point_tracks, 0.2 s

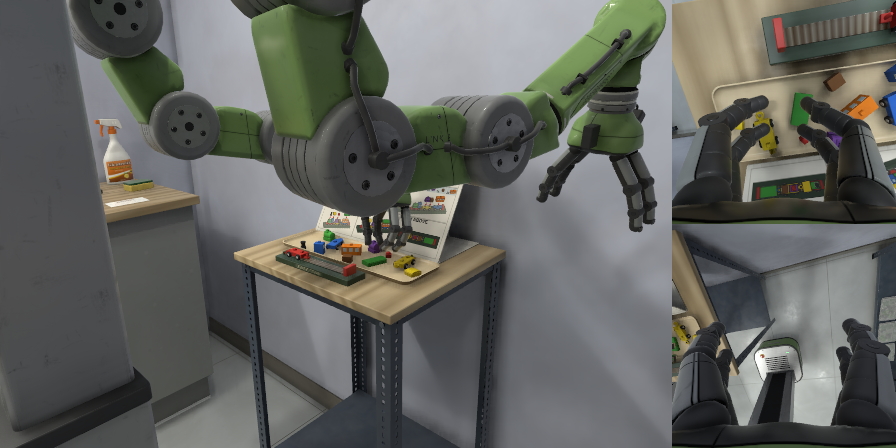R 405 -31 711, 7 90 43, 56 32 -76, 126, tips 18 -74 147, 18 74 147, -18 74 147, -18 -74 147. L 104 42 1009, -17 97 16, -57 -22 79, 34, tips 18 25 147, 18 -25 147, -18 -25 147, -18 25 147. Base. Camera 389, -4 -96 -28
0: (605.6, 128.5, 0.659)
1: (548.6, 191.3, 0.766)
2: (641.2, 218.1, 0.655)
3: (0.018, -0.074, 0.147)
4: (0.018, 0.074, 0.147)
5: (-0.018, 0.074, 0.147)
6: (-0.018, -0.074, 0.147)
10: (391.1, 188.9, 0.990)
11: (373.5, 238.6, 1.030)
12: (389.3, 244.8, 0.987)
13: (0.018, 0.025, 0.147)
14: (0.018, -0.025, 0.147)
15: (-0.018, -0.025, 0.147)
16: (-0.018, 0.025, 0.147)
base: (0.000, 0.000, 0.000)

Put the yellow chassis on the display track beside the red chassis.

0: (605.8, 128.6, 0.659)
1: (548.7, 191.4, 0.766)
2: (641.4, 218.3, 0.655)
10: (403.9, 189.7, 0.989)
11: (385.8, 240.9, 1.019)
12: (405.8, 245.7, 0.983)
15: (-0.018, -0.024, 0.147)
